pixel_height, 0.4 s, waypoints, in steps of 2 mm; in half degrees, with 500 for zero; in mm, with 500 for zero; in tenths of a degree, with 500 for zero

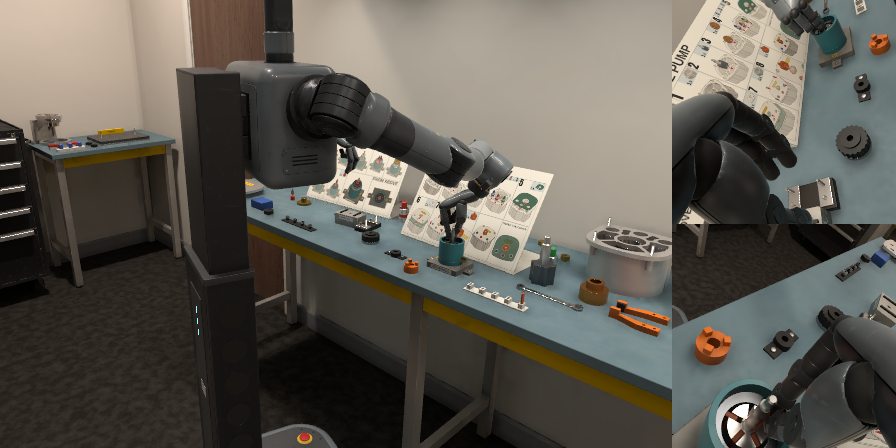R 330 526 1407, -6 98 -17, -88 3 47, 0, tips 16 37 124, 24 50 125, 6 45 65, -13 42 58. L 18 404 1680, 0 100 -1, -94 0 33, 35, tips 17 -21 124, 26 -72 125, 6 -72 125, -13 -41 67. Base. Camera 1443, 0 34 94, 100 -1 0

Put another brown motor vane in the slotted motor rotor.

R449235455t504511497i499494498m500500500r500500500 L340167519500500500501t500500500i500500500r500500500 B500500500
